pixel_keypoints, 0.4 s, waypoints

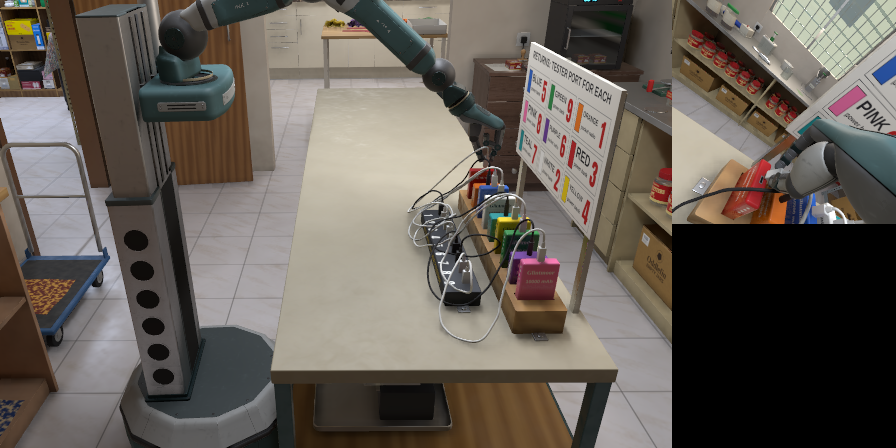R 370 -166 1369, 9 89 44, 98 -1 -19, 1, tips 15 35 125, 16 57 126, 7 45 63. Base. Camera 639, -1 -89 -45

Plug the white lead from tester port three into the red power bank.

R650331500645402501651402502t502511497i501490497m500500501 B500500500
